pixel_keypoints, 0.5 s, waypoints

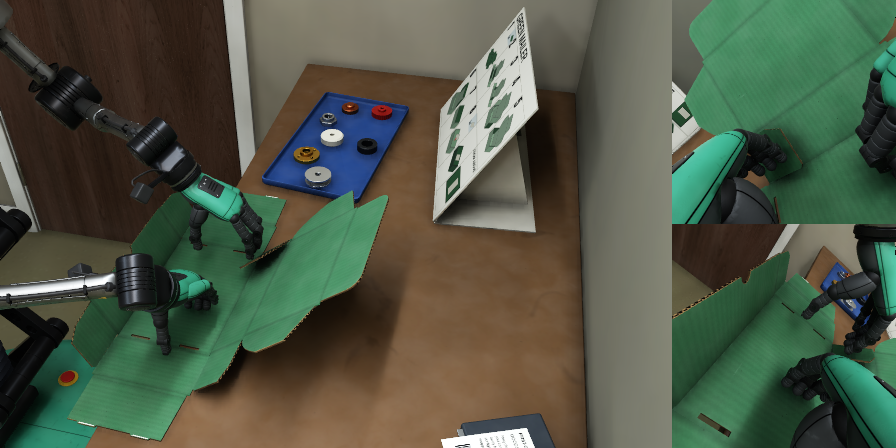R -252 159 1161, 1 77 64, 25 -62 74, 82, tips 15 -4 124, 21 94 125, 3 93 124, -12 95 122, -28 96 107. L -194 40 1250, 0 77 64, -98 -12 14, 80, tips 15 0 124, 21 -94 125, 4 -94 125, -12 -94 121, -28 -96 107. Base. Camera 1656, 0 -77 -64

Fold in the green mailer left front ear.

R332574506330688506354623504t499503500i500500500m501501501r500500500l500501500 L351383472333464477387478471t500500500i500500500m500500500r500500500l500500500 B500500500
